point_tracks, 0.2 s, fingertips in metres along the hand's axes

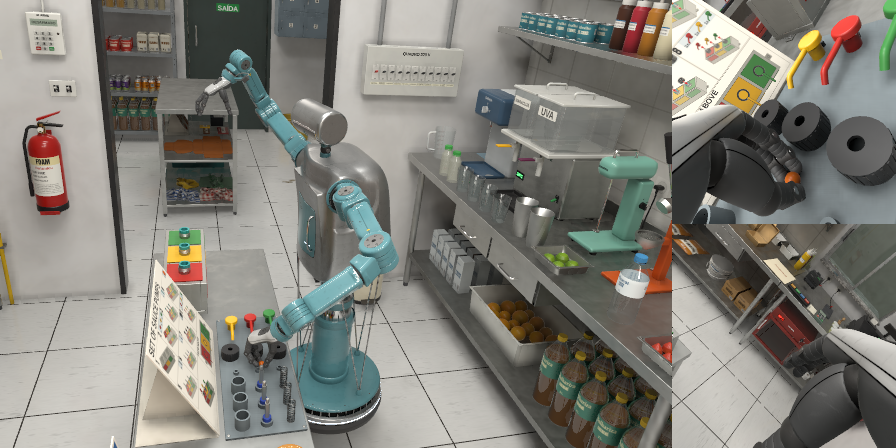R -471 -432 2148, -7 90 42, -94 8 -34, 96, tips 15 -12 123, 21 106 124, 4 106 125. L -208 388 1552, -7 90 43, 96 18 -22, 8, tips 14 -36 125, 24 -58 126, 6 -59 125. Base. Camera 1039, 8 -90 -42
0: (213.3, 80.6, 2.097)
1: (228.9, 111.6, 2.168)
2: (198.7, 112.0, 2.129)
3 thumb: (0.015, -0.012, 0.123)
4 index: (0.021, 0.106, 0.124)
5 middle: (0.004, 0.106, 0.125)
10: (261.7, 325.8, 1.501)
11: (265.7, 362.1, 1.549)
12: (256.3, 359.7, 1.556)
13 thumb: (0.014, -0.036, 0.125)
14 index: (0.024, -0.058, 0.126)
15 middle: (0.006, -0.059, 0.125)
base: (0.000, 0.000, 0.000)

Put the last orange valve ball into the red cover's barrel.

0: (213.4, 80.5, 2.098)
1: (228.9, 111.5, 2.168)
2: (198.8, 111.9, 2.129)
10: (258.7, 315.3, 1.500)
11: (261.3, 351.6, 1.549)
12: (254.7, 349.9, 1.553)
13 thumb: (0.016, -0.049, 0.121)
14 index: (0.023, -0.052, 0.124)
15 middle: (0.006, -0.055, 0.123)
